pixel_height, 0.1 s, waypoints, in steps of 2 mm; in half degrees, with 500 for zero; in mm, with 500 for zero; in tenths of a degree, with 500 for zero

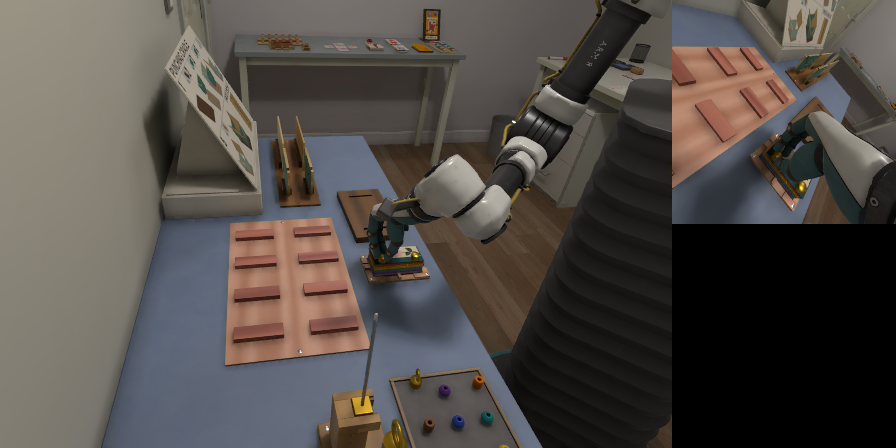R 118 491 623, -1 100 -1, -52 0 85, 4, tips 13 36 124, 24 56 124, 6 56 125, -10 40 61, -21 40 55. Base. Camera 1310, 3 57 82, 100 -5 0

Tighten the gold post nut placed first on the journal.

R382253408501531500496t504506498i499499501m500499499r500500498l500501498 B500500500
